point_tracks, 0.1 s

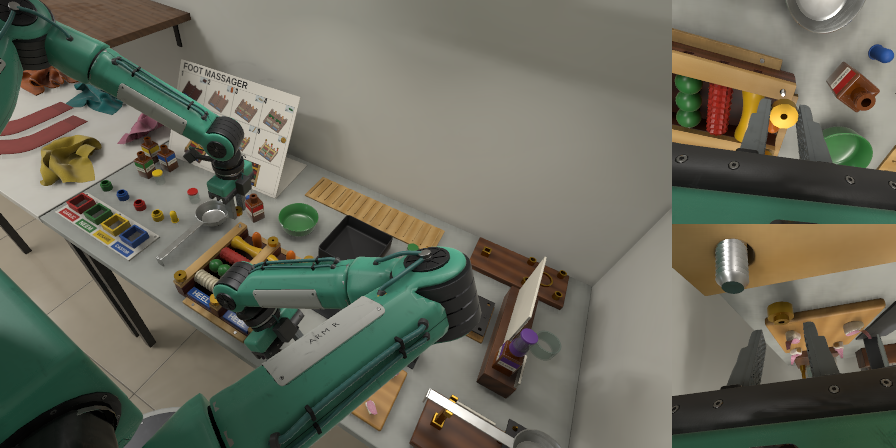R -67 278 754, 54 79 31, 52 -60 61, 38. L -247 -36 930, -6 68 73, 44 -64 63, 26. Base. Camera 780, 6 -68 -73
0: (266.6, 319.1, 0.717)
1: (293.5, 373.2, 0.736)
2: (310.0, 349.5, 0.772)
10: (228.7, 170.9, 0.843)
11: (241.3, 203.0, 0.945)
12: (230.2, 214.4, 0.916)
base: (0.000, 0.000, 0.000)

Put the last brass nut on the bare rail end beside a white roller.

0: (267.3, 323.4, 0.728)
1: (293.8, 376.7, 0.747)
2: (310.0, 353.1, 0.783)
10: (228.7, 170.8, 0.843)
11: (238.3, 206.1, 0.937)
12: (233.3, 211.1, 0.924)
